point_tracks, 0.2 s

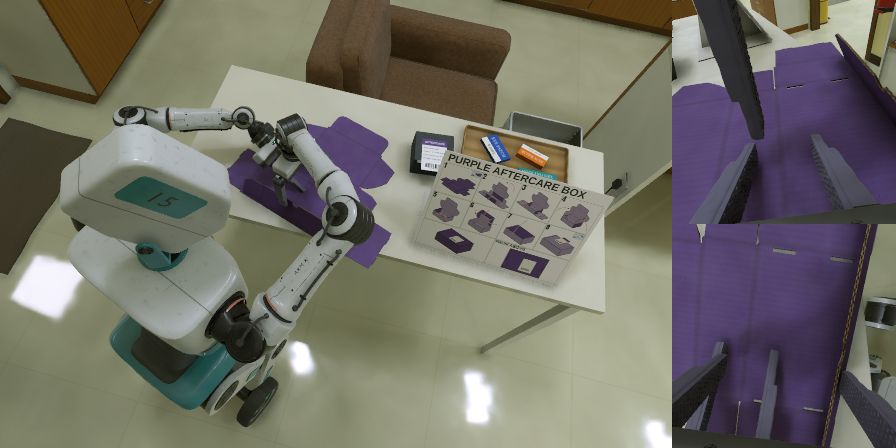R -111 -115 1274, -3 41 91, -55 75 -36, 128. L -86 -132 1338, 68 66 30, -55 74 -39, 60. Base. Camera 1165, 5 -44 -90
0: (294.0, 160.5, 1.164)
1: (310.9, 164.9, 1.300)
2: (281.1, 202.0, 1.247)
10: (278.0, 151.2, 1.302)
11: (299.0, 188.8, 1.322)
12: (314.1, 170.2, 1.354)
base: (0.000, 0.000, 0.000)

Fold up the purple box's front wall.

0: (299.1, 158.0, 1.187)
1: (315.4, 162.3, 1.322)
2: (286.2, 198.7, 1.270)
10: (276.4, 153.1, 1.316)
11: (298.1, 189.9, 1.330)
12: (313.1, 171.4, 1.362)
